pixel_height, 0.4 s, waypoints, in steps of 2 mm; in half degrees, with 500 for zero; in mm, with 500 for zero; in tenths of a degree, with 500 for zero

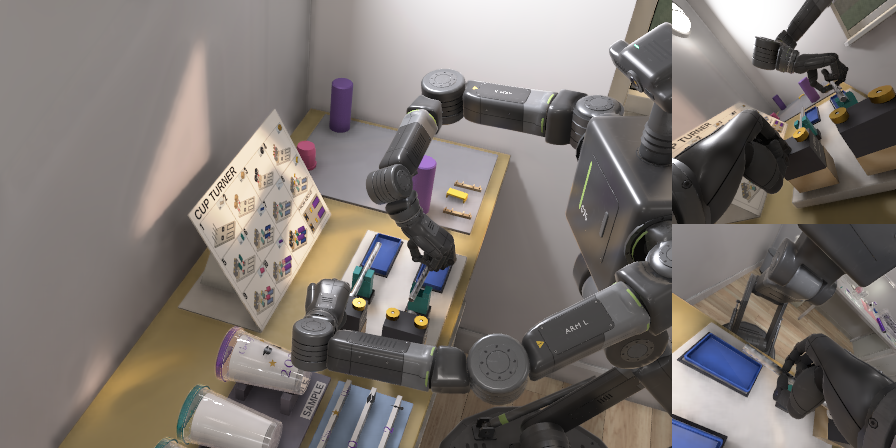R 259 1132 1257, 0 100 0, 94 0 -34, 0, tips 19 36 106, 19 56 107, 6 45 63, -10 43 56, -22 42 51. L 70 1113 1105, 13 84 53, -13 55 -83, 0, tips 21 -44 80, 17 -51 125, 6 -43 75, -10 -40 67, -22 -39 60. Base. Camera 2029, 3 63 77, 100 -6 0

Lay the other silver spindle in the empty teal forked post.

R428268447507497497500t502518490i505481484r500500499l501499501 L340314451498500499500t500500500i500500499m500500501r500500501l500500501
